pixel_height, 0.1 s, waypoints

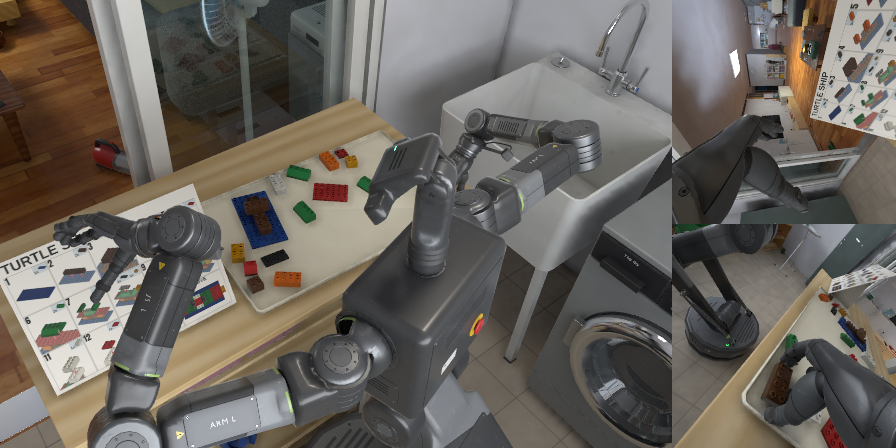R 351 1172 1243, 0 100 0, -73 0 -68, 73, tips 15 3 124, 24 90 125, 6 91 125, -10 40 66, -21 40 59. L -369 788 656, -71 62 -33, 52 15 -84, 96, tips 15 12 123, 21 -106 124, 4 -106 125, -13 -107 122, -28 -104 102. Base. Camera 1201, 3 72 70, 100 -4 0

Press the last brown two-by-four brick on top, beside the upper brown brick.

R447200029500500500500t500501500i500500500m500499500r500501500l499500500 L084266413500500500500 B500500500
